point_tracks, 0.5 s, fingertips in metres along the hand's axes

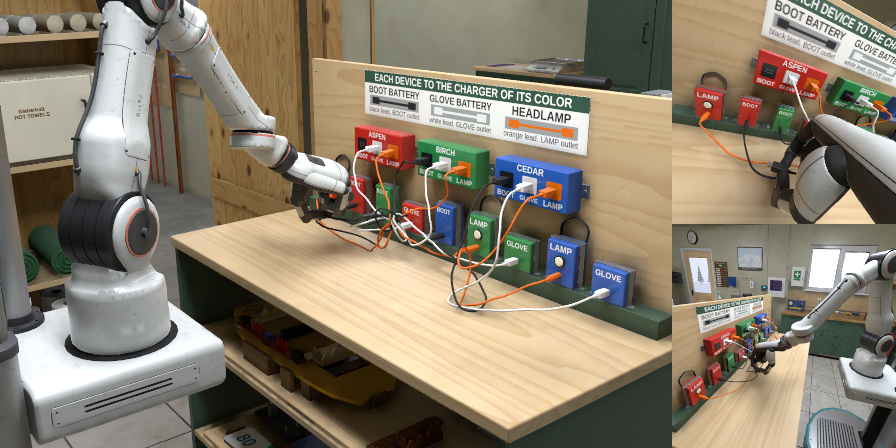R -23 -9 1717, 7 81 58, 95 -22 20, 0, tips 25 52 154, 26 80 157, 9 64 89, -14 61 79, -31 59 72. Base. Camera 570, -2 -95 -30
0: (320.1, 172.0, 1.647)
1: (320.1, 219.8, 1.715)
2: (328.9, 217.8, 1.719)
3 thumb: (0.025, 0.052, 0.154)
4 index: (0.026, 0.080, 0.157)
5 middle: (0.009, 0.064, 0.089)
6 ring: (-0.014, 0.061, 0.079)
7 little: (-0.031, 0.059, 0.072)
base: (0.000, 0.000, 0.000)

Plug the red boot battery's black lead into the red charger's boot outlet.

0: (316.8, 169.8, 1.639)
1: (316.0, 217.2, 1.709)
2: (324.8, 215.2, 1.713)
3 thumb: (0.026, 0.062, 0.150)
4 index: (0.028, 0.070, 0.152)
7 little: (-0.030, 0.059, 0.072)
